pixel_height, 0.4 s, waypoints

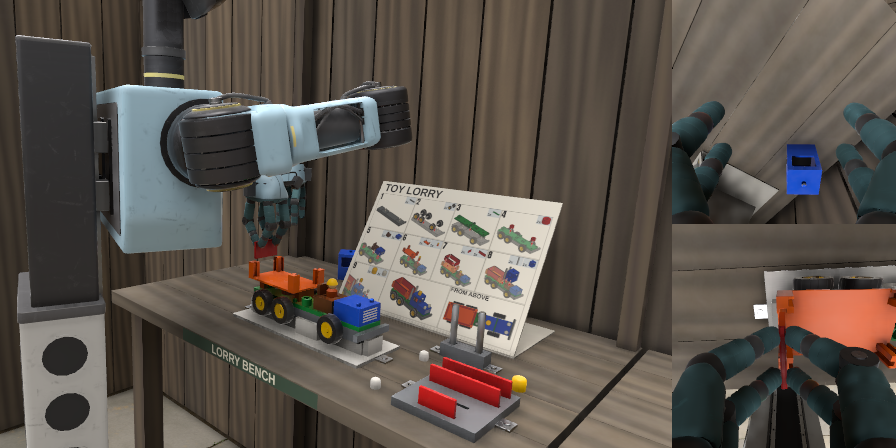R -132 233 1082, 1 100 -1, 71 -1 -70, 0, tips 19 -9 130, 19 7 131, -19 8 131, -19 -8 131. L -104 229 1354, 0 100 0, 11 0 99, 87, tips 18 52 131, 19 -52 131, -19 -51 131, -19 52 132. Base. Camera 389, 1 18 98, 100 -4 0

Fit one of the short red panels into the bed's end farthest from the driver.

R266243145500500499500t500507497i500487494m500488494r500512494 L290215160500500500499t500500500i500500500m500500500r500500500 B500500500
